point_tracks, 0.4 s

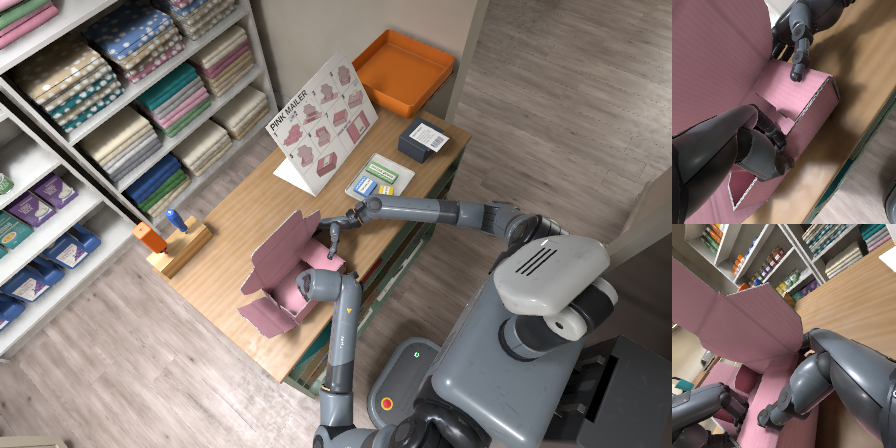R -60 77 1148, -43 88 -22, -85 -31 43, 96, tips 20 -6 123, 29 106 123, 6 107 124, -18 107 121. L -54 206 1105, 10 68 73, 53 58 -61, 0, tips 17 -36 123, 24 -54 124, 6 -48 122, -13 -48 121. Base. Camera 1970, -6 -47 -88
0: (332.5, 213.9, 1.174)
1: (331.5, 255.1, 1.123)
2: (299.8, 242.1, 1.173)
3: (0.020, -0.006, 0.123)
4: (0.029, 0.106, 0.123)
5: (0.006, 0.107, 0.124)
6: (-0.018, 0.107, 0.121)
10: (310.4, 269.6, 1.017)
11: (318.0, 296.3, 1.099)
12: (314.6, 291.4, 1.111)
13: (0.017, -0.036, 0.123)
14: (0.024, -0.054, 0.124)
15: (0.006, -0.048, 0.122)
16: (-0.013, -0.048, 0.121)
base: (0.000, 0.000, 0.000)

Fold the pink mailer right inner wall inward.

0: (333.5, 214.8, 1.180)
1: (332.6, 256.1, 1.132)
2: (301.1, 242.8, 1.180)
3: (0.003, -0.006, 0.121)
4: (0.029, 0.110, 0.121)
10: (310.0, 269.3, 1.018)
11: (318.1, 296.4, 1.098)
12: (314.2, 291.0, 1.112)
13: (0.017, -0.033, 0.123)
14: (0.024, -0.056, 0.124)
15: (0.006, -0.051, 0.122)
16: (-0.013, -0.051, 0.121)
